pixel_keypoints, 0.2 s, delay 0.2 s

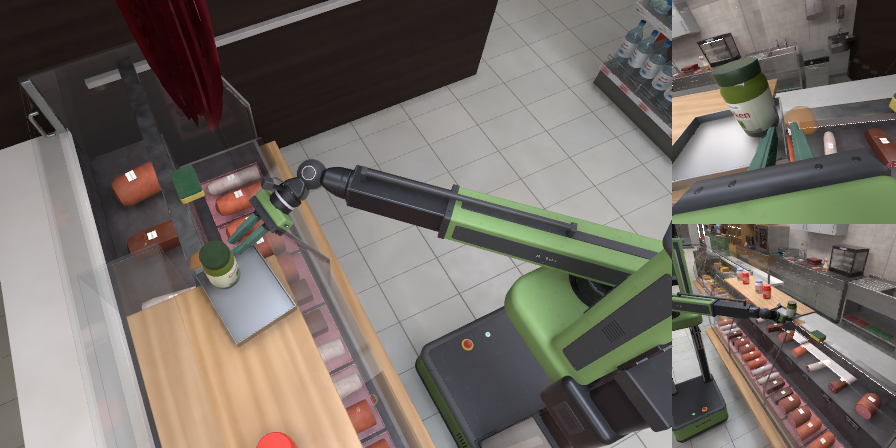R -246 51 1244, -73 67 13, -57 -71 42, 24. Camera 2312, -2 -49 -87

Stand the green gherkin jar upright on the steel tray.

R435481500403532504398524496
